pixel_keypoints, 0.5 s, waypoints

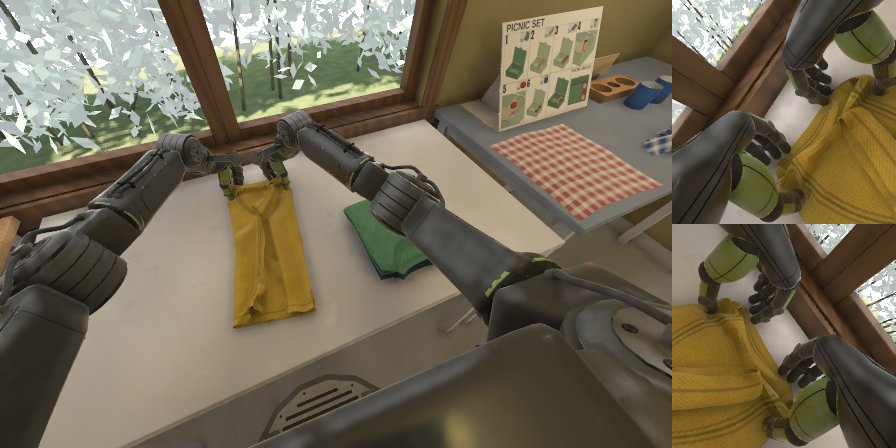R -168 -125 768, 2 63 78, -74 -51 44, 49, tips 14 13 124, 21 77 125, 4 76 125, -13 76 122, -28 77 109. L -282 -100 749, 1 64 77, -10 77 -63, 44, tips 15 -16 124, 21 -74 125, 4 -75 125, -13 -74 122, -27 -79 110. Base. Head -20 52. Camera 546, 0 -61 -79

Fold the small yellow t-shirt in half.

R433384506449444506435431502t501501500i500494500m500490500r500488500l500490500 L385393504396458505403438498t501501500i500509500m500508500r500512500l500506500 B500500500
